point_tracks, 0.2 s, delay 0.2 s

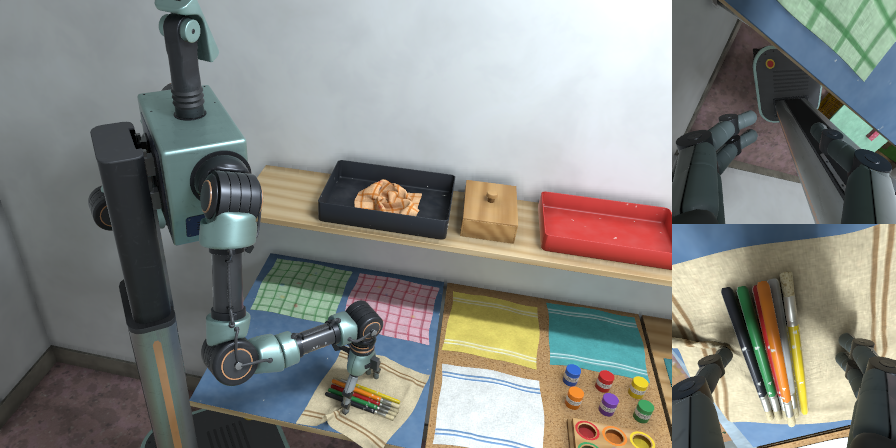R 59 413 1488, -1 82 57, 52 -48 71, 117, tips 0 -67 146, 12 67 146, -12 67 147. L -329 187 1795, -5 94 34, 33 34 -88, 59, tips 0 39 146, 12 -38 146, -12 -38 146. Base. Camera 1975, 2 -82 -56
0: (360.4, 355.0, 1.420)
1: (344.5, 407.9, 1.440)
2: (371.6, 370.8, 1.537)
3: (0.000, -0.067, 0.146)
4: (0.012, 0.067, 0.146)
5: (-0.012, 0.067, 0.147)
10: (225.0, 248.4, 1.753)
11: (227.8, 291.1, 1.760)
12: (223.4, 279.7, 1.830)
13: (0.000, 0.039, 0.146)
14: (0.012, -0.038, 0.146)
15: (-0.012, -0.038, 0.146)
base: (0.000, 0.000, 0.000)

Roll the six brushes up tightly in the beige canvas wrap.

0: (354.0, 351.6, 1.431)
1: (334.3, 401.2, 1.458)
2: (369.7, 369.5, 1.541)
3: (0.000, -0.066, 0.146)
5: (-0.012, 0.068, 0.146)
10: (225.0, 248.4, 1.753)
11: (227.8, 291.1, 1.759)
12: (223.4, 279.7, 1.830)
